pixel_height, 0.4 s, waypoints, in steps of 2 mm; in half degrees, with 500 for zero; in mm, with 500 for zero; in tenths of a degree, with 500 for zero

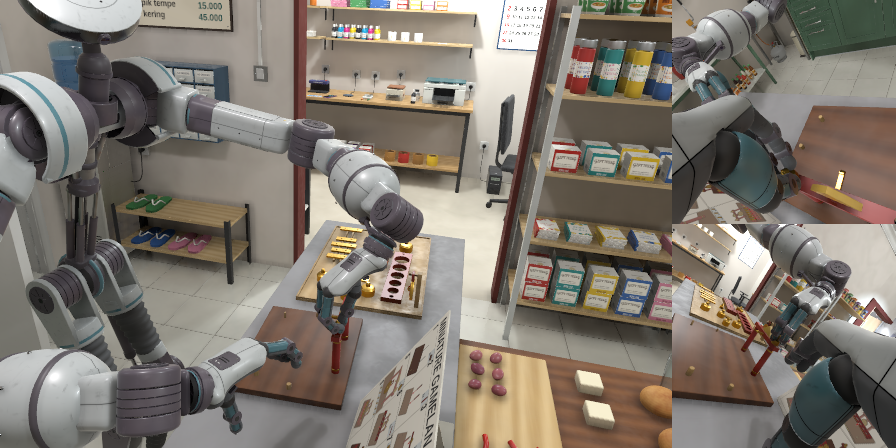R -107 626 669, 33 87 36, 58 -49 65, 119, tips 21 -14 152, 30 130 154, 6 130 154. L 29 609 855, 0 100 0, 82 0 58, 2, tips 28 -46 152, 34 -73 154, 8 -65 151. Base. Camera 1620, 1 41 91, 100 -4 0

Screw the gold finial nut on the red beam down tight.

R261388497t500500500i500500500m500500500 L337317509500501500524t493511501i500492501m502484504 B500500500
